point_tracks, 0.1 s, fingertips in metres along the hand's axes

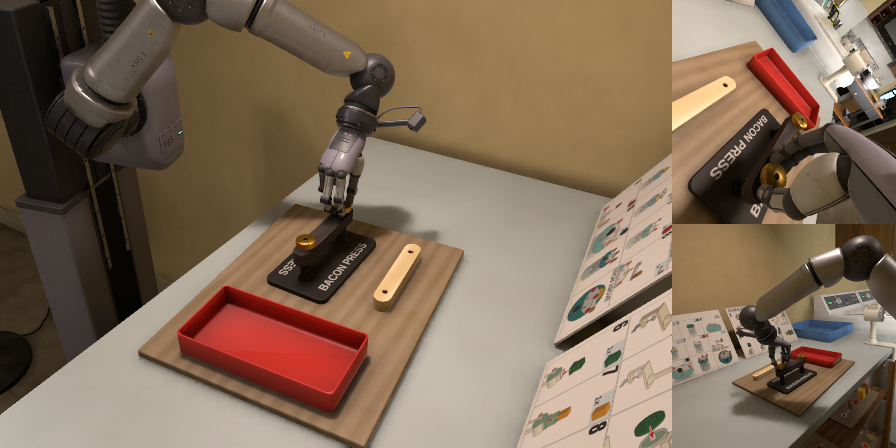R 11 -31 906, -3 84 55, -52 45 -72, 22, tips 13 22 104, 20 56 105, 5 57 105, -8 34 52. Base. Camera 559, 3 -84 -54
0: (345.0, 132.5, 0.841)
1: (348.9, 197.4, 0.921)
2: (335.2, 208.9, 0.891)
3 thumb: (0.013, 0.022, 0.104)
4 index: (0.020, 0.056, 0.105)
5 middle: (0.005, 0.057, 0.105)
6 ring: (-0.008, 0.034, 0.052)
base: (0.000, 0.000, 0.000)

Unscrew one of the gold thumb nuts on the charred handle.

0: (345.1, 131.9, 0.842)
1: (341.0, 198.0, 0.918)
2: (343.3, 206.9, 0.896)
3 thumb: (0.014, 0.033, 0.101)
4 index: (0.019, 0.049, 0.103)
5 middle: (0.005, 0.051, 0.103)
6 ring: (-0.008, 0.034, 0.051)
